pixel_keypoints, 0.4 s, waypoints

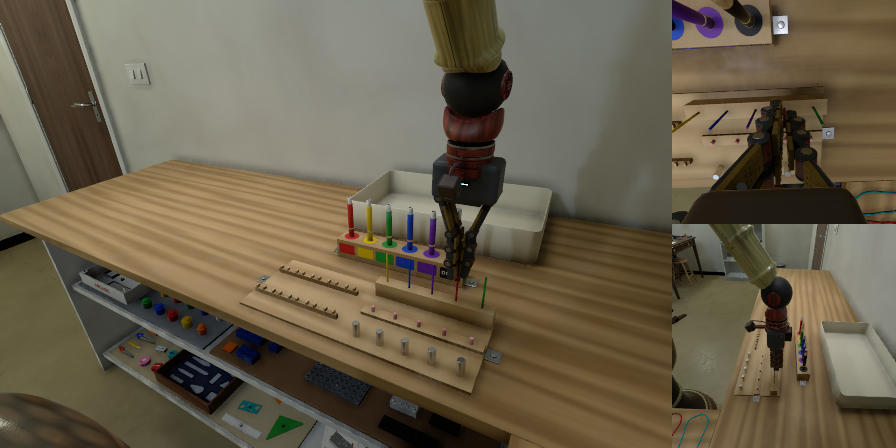R 201 68 607, 7 89 44, 85 18 -50, 2. Base. Camera 436, -7 -90 -44

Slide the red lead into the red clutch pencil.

R628385450616496452627499456 B500500500
